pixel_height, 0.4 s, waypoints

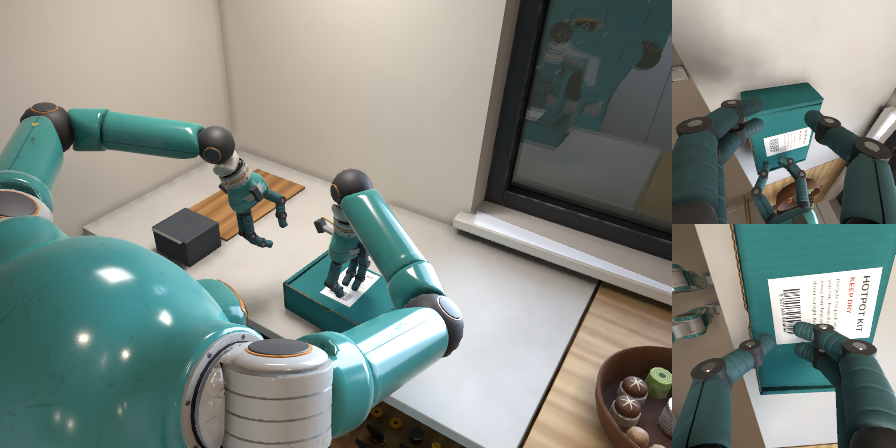R 23 738 860, -3 100 4, 63 -2 78, 18, tips 0 -18 145, 12 17 147, -12 18 147. L -131 686 980, 40 91 10, 60 -34 72, 40, tips 0 29 146, 12 -28 147, -12 -28 147. Base. Camera 847, 0 56 83, 100 -1 0

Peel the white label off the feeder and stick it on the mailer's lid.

R380294138518498502522t500488500i500511500m500510500 L272230160t500500500i500500500m500500500
